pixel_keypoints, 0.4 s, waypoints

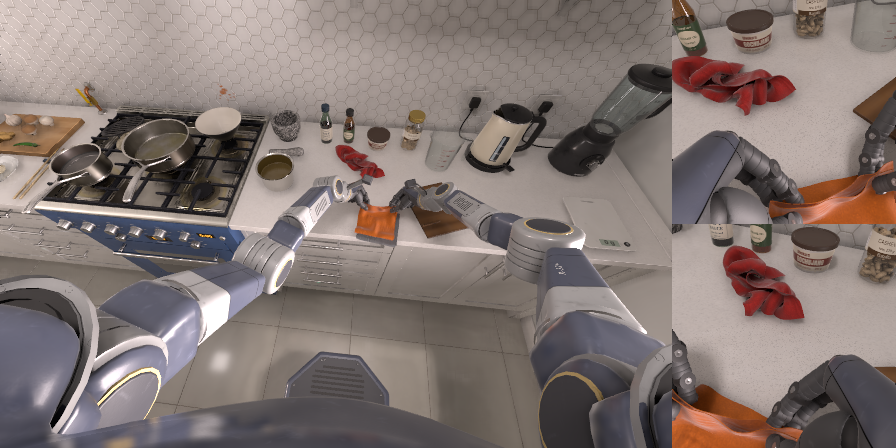R 203 -54 906, -50 52 69, 9 -76 65, 0, tips 16 41 123, 23 54 125, 6 54 124, -10 43 56, -22 41 51. L 103 -64 897, 49 60 63, -9 76 -64, 0, tips 16 -40 124, 24 -53 126, 5 -52 125, -10 -43 56, -22 -42 51. Base. Head 6 57. Camera 1211, 0 -54 -84

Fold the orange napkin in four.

R580444500t500502499i500500499m501501499r500498504l500499505 L513435500t501496499i499500499m501498499r500500504l501501505 B500500500
